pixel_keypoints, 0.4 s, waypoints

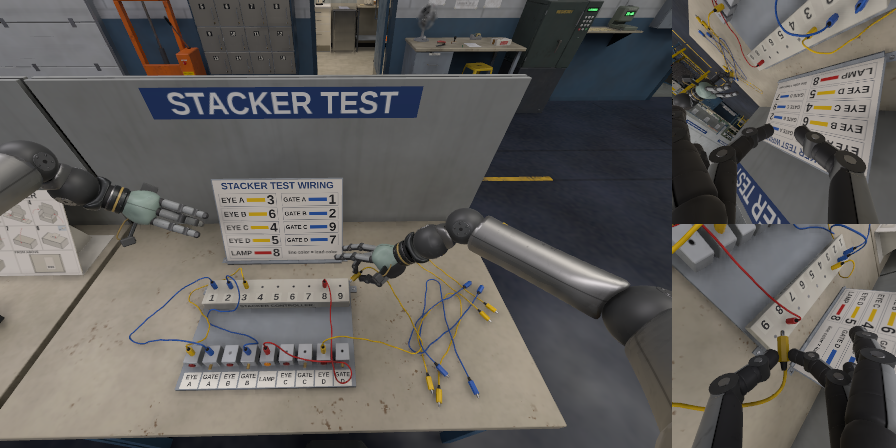R 68 139 735, -62 43 66, -63 -77 -9, 9, tips 0 -15 145, 23 79 145, 0 12 146, -23 78 145. L -364 -5 674, 72 31 62, -62 -9 78, 23, tips 0 21 145, 23 -102 129, 0 -19 147, -23 -99 133. Base. Head 0 45. Camera 790, 0 -70 -71

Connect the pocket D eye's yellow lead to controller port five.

R533550485506570498501563493t500507497i500500500m500490496r500500500 L304472500358495505361497496t500500500i500500500m500500500r500497497 B500500500
